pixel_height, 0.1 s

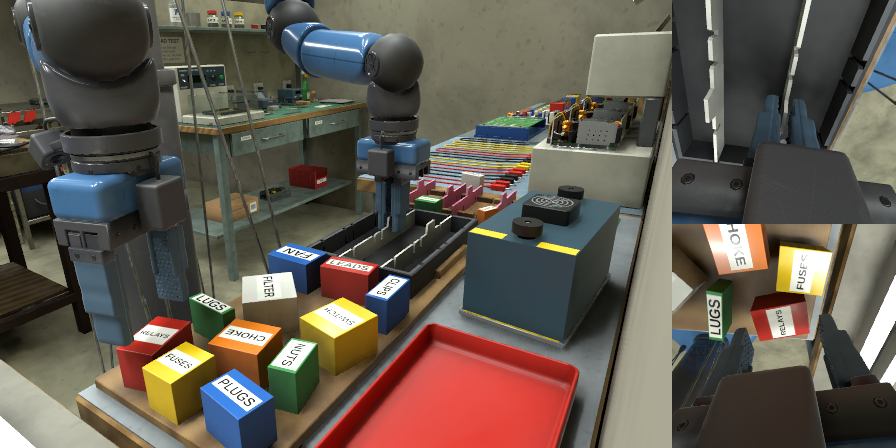R -170 199 357, 0 100 0, -31 0 -95, 64. L 78 236 662, 0 100 0, -82 0 57, 12. Base. Camera 281, -1 34 94, 100 3 0

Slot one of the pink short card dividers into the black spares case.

R144305082 L391214054500500500505 B500500500
